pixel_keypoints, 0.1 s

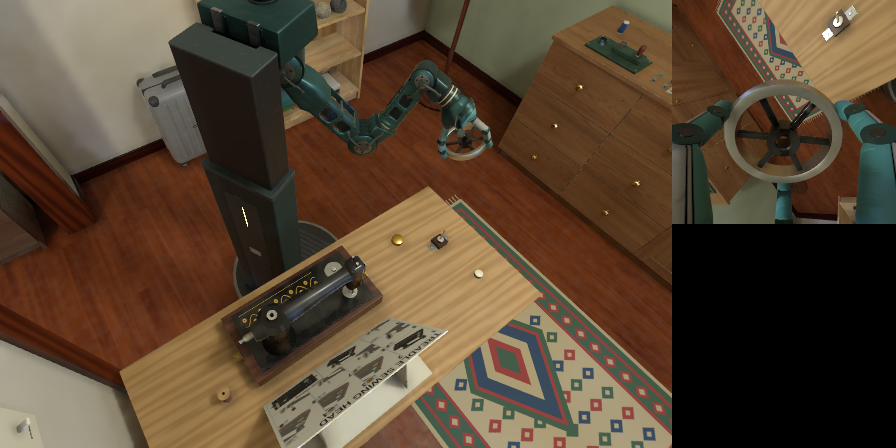R 381 -249 1156, 41 52 75, -76 -26 60, 128, tips 0 -72 154, 62 36 154, -63 36 153. Base. Camera 1113, 3 -55 -84

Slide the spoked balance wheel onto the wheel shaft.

R619329495648377499606369492t500545497i441467488m560462487 B476501460
